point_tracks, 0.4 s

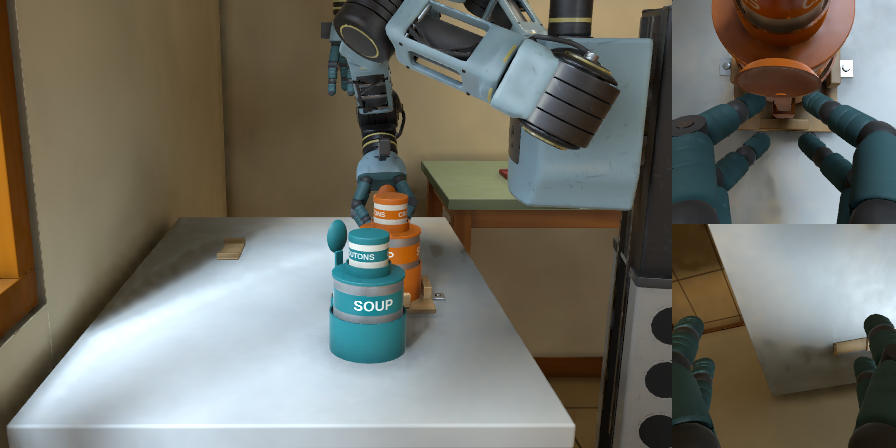R 24 -271 1433, 0 97 25, -20 25 -95, 112, tips 19 -66 131, 19 66 131, -19 66 131, -19 -66 131. L 79 9 1183, 3 94 -35, -100 3 -2, 25, tips 19 20 131, 19 -21 131, -19 -19 131, -19 20 131. Base. Camera 396, 0 -97 -25
0: (347.3, 22.5, 1.402)
1: (353.0, 83.4, 1.495)
2: (340.4, 87.8, 1.370)
3: (0.019, -0.066, 0.131)
4: (0.019, 0.066, 0.131)
5: (-0.019, 0.066, 0.131)
6: (-0.019, -0.066, 0.131)
10: (379.7, 161.9, 1.225)
11: (369.9, 229.1, 1.183)
12: (397.4, 228.3, 1.184)
13: (0.019, 0.020, 0.131)
14: (0.019, -0.021, 0.131)
15: (-0.019, -0.019, 0.131)
16: (-0.019, 0.020, 0.131)
base: (0.000, 0.000, 0.000)

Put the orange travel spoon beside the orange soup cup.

0: (347.3, 22.5, 1.402)
1: (353.0, 83.4, 1.495)
2: (340.4, 87.9, 1.370)
10: (378.8, 139.4, 1.243)
11: (361.6, 205.0, 1.200)
12: (403.6, 203.9, 1.202)
13: (0.019, 0.033, 0.131)
14: (0.019, -0.033, 0.131)
15: (-0.019, -0.033, 0.131)
16: (-0.019, 0.033, 0.132)
